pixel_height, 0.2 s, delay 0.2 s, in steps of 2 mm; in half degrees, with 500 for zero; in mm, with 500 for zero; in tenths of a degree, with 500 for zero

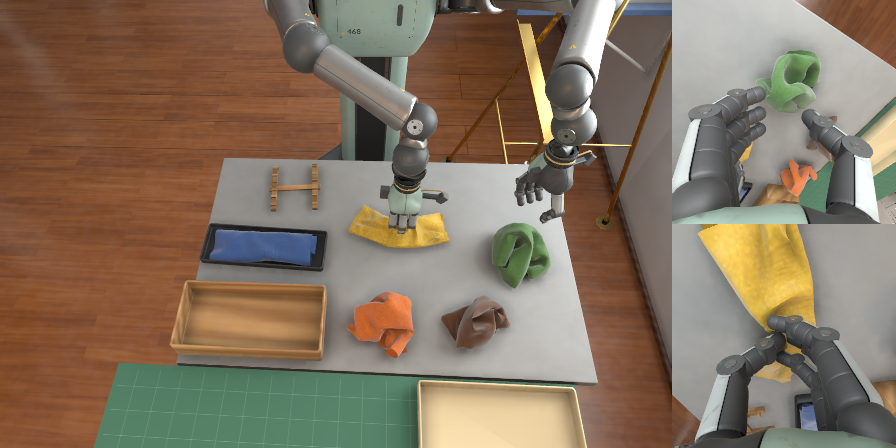R 124 1036 666, -2 100 -6, -9 -6 -99, 0, tips 0 -7 144, 23 -7 143, 0 10 148, -23 -5 143. L 413 915 624, 1 100 -9, 30 -9 -95, 39, tips 0 29 145, 23 -28 147, 0 -28 146, -23 -28 147. Base. Camera 1870, -3 84 54, 100 4 0

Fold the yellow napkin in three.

R399219412499493499501t500514493i500500500m500485494r500500500 L537206478500500500499t500500500i500500500m500500500r500500500
